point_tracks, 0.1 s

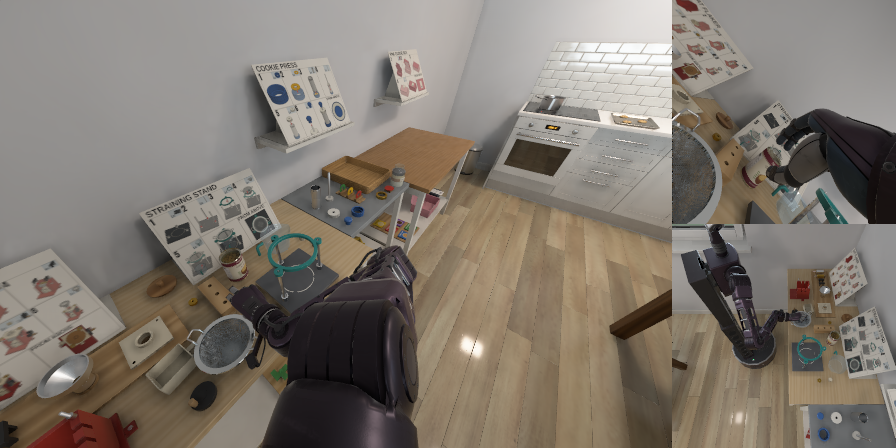R -254 208 596, -46 22 86, -65 -75 -16, 30, tips 13 18 105, 20 60 105, 5 61 105, -8 34 55, -18 33 50. Base. Head -77 40. Camera 1509, 0 -76 -65
0: (244.7, 305.6, 0.493)
1: (246.4, 307.5, 0.600)
2: (233.1, 294.6, 0.593)
3: (0.013, 0.018, 0.105)
4: (0.020, 0.060, 0.105)
5: (0.005, 0.061, 0.105)
6: (-0.008, 0.034, 0.055)
7: (-0.018, 0.033, 0.050)
base: (0.000, 0.000, 0.000)
head: (-1.349, 0.701)

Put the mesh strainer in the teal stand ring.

0: (246.0, 338.6, 0.459)
1: (246.1, 333.9, 0.566)
2: (233.2, 319.4, 0.559)
